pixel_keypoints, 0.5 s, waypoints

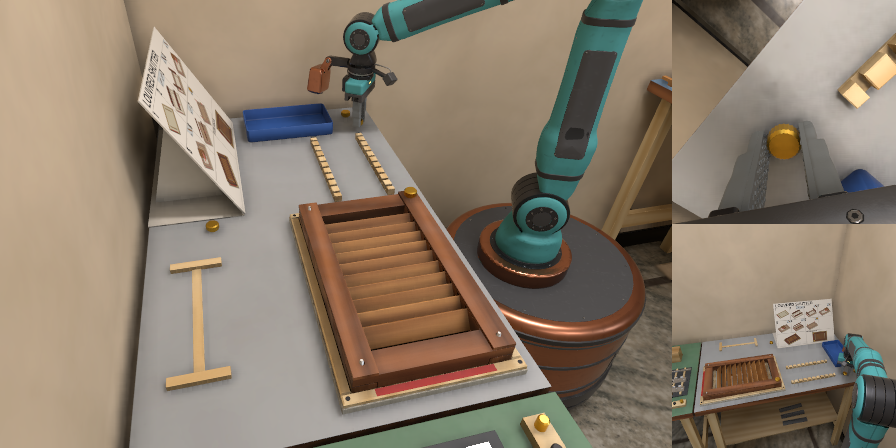R 61 -280 1291, -2 78 62, -36 57 -74, 25. Camera 607, 2 -78 -62

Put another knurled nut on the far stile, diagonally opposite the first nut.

R525263435523331433522335445
